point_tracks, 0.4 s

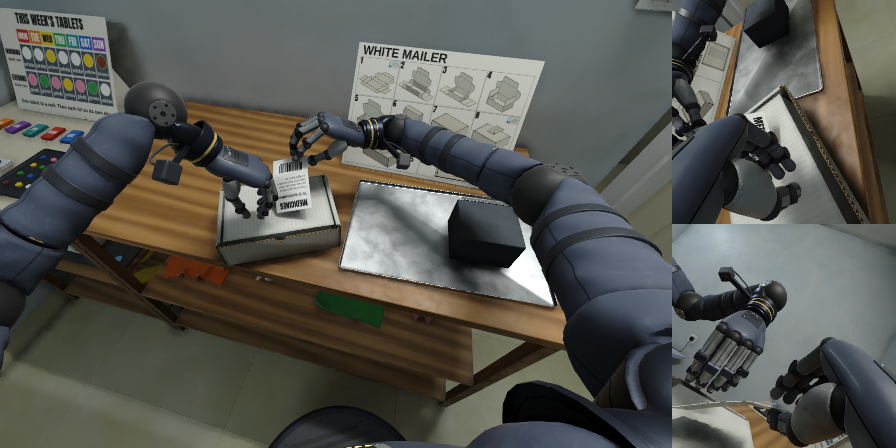R -73 -137 585, -82 50 26, -51 -44 -74, 9, tips 15 32 124, 21 55 126, 4 58 125, -12 59 122, -28 59 110. L -157 -23 544, -10 66 74, -97 9 -22, 10, tips 15 -34 124, 21 -59 125, 4 -59 125, -13 -60 122, -27 -62 109. Base. Head -14 50. Camera 516, 0 -64 -77
0: (348.3, 121.4, 0.553)
1: (303.6, 160.6, 0.596)
2: (295.0, 151.8, 0.574)
3: (0.015, 0.032, 0.124)
4: (0.021, 0.055, 0.126)
5: (0.004, 0.058, 0.125)
6: (-0.012, 0.059, 0.122)
7: (-0.028, 0.059, 0.110)
10: (244.1, 159.2, 0.455)
11: (244.3, 211.7, 0.541)
12: (260.8, 210.4, 0.548)
13: (0.015, -0.034, 0.124)
14: (0.021, -0.059, 0.125)
15: (0.004, -0.059, 0.125)
16: (-0.013, -0.060, 0.122)
17: (-0.027, -0.062, 0.109)
base: (0.000, 0.000, 0.000)
head: (-0.246, 0.873)

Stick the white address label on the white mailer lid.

0: (327.8, 136.8, 0.565)
1: (284.0, 172.8, 0.604)
2: (277.8, 167.2, 0.590)
3: (0.015, 0.040, 0.124)
4: (0.021, 0.051, 0.126)
5: (0.004, 0.051, 0.125)
6: (-0.012, 0.051, 0.122)
7: (-0.027, 0.053, 0.109)
10: (241.5, 155.2, 0.451)
11: (242.1, 208.8, 0.537)
12: (258.8, 207.5, 0.544)
14: (0.021, -0.060, 0.125)
15: (0.004, -0.060, 0.126)
head: (-0.245, 0.873)
